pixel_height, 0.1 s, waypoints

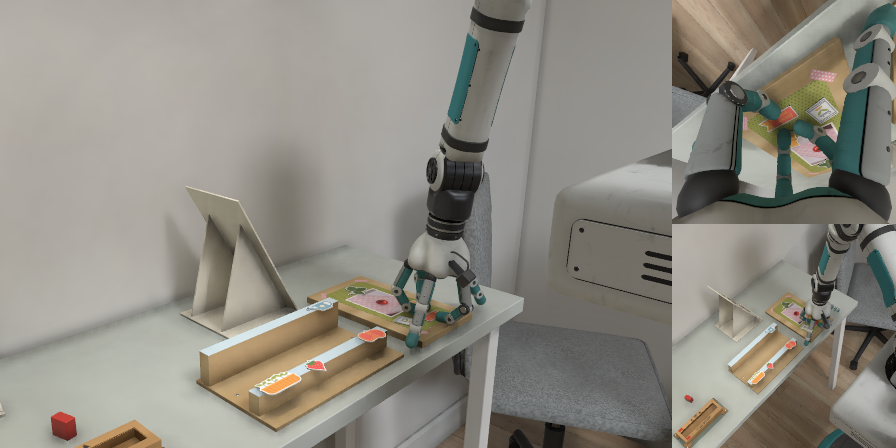R 165 437 958, -9 99 7, -76 -11 64, 23, tips 0 -20 132, 107 -35 135, 11 16 133, -11 16 133, -109 -35 132. Base. Camera 451, 1 28 96, 100 -2 0

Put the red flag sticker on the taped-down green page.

R428315014499500500500t500501501i502500498m499499500r500500500l501500501 B500500500
